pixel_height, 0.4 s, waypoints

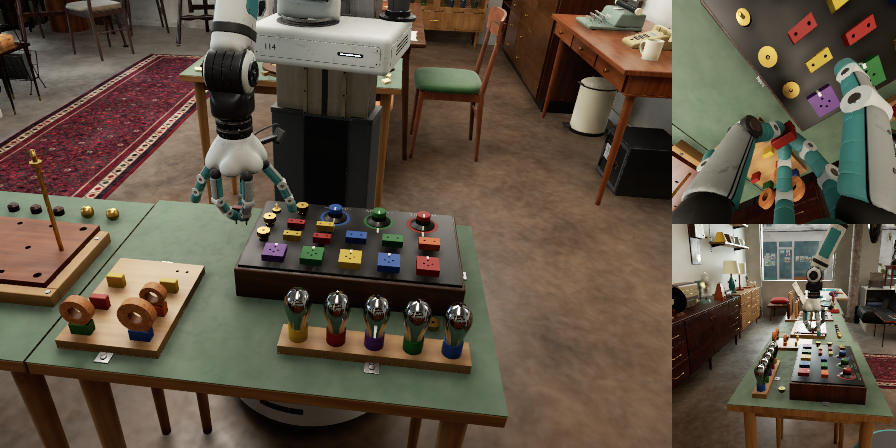R -160 485 824, -1 100 0, -11 0 -99, 8, tips 0 -12 146, 89 -29 145, 6 10 146, -7 10 146, -94 -31 143. Base. Camera 633, 2 53 85, 100 -3 0

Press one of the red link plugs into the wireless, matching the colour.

R296206150500500499510t500530476i500500500m485474478r514476480l503502502
